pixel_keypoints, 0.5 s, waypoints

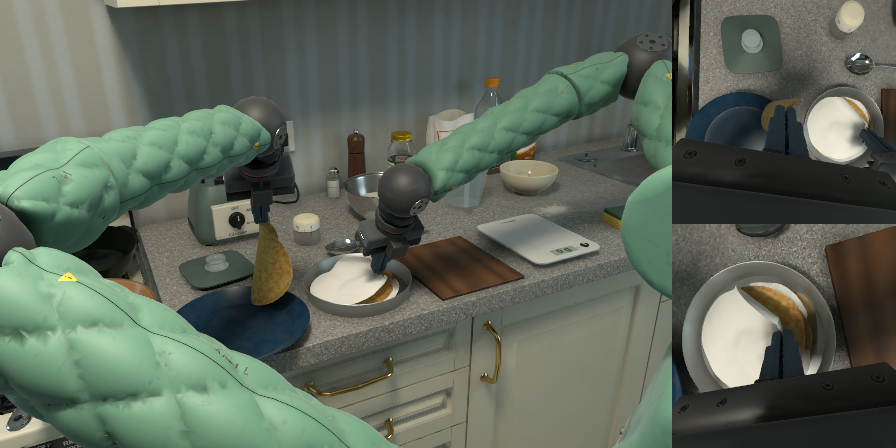R 81 78 1119, -15 64 75, 92 -19 34, 2. L -132 -16 1030, -7 61 79, 97 -13 19, 1. Base. Camera 561, -4 -92 -39

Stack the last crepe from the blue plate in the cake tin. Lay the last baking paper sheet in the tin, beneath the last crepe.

R556514508532576505551569511 L422415501431484501416486500 B500500500
